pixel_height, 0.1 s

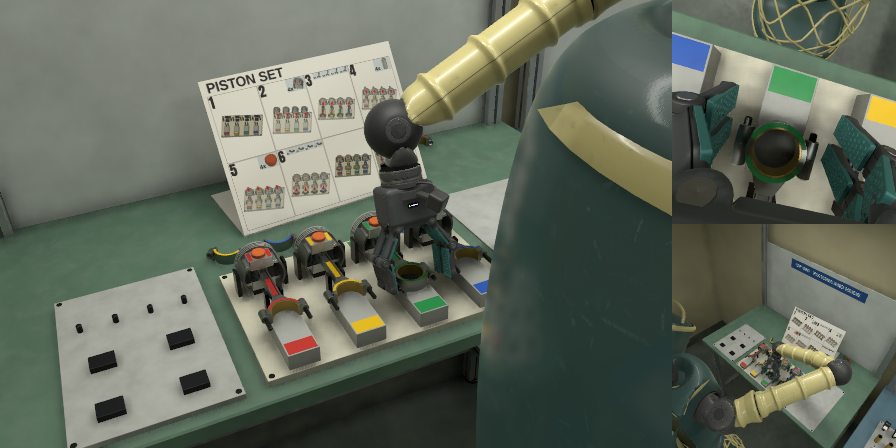R 94 621 843, 13 94 -32, -92 -1 -38, 88. Base. Camera 675, -3 52 85, 100 5 0

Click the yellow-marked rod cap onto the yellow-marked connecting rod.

R416273057
